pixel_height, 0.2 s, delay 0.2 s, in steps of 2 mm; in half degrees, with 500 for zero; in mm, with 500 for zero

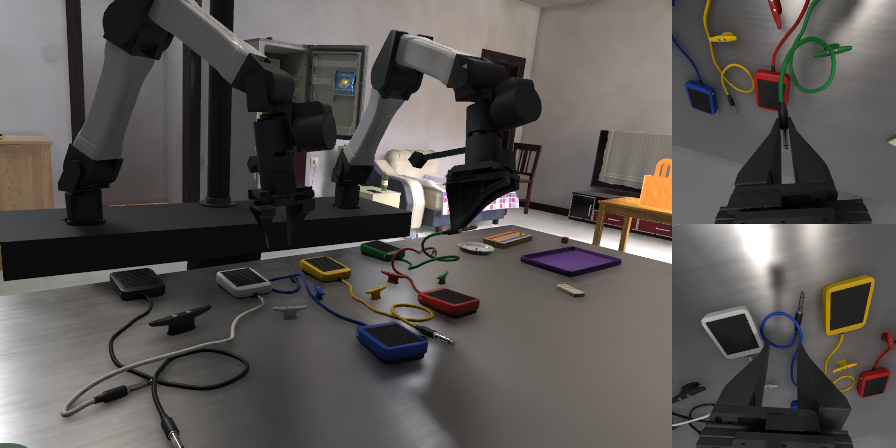R -80 212 793, 16 99 -5, 93 -13 35, 32. L 212 165 794, 0 93 -36, 68 27 68, 10. Camera 1088, 2 22 98, 100 -7 0

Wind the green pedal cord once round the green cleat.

R288242433498486498499 L457245446491531503490
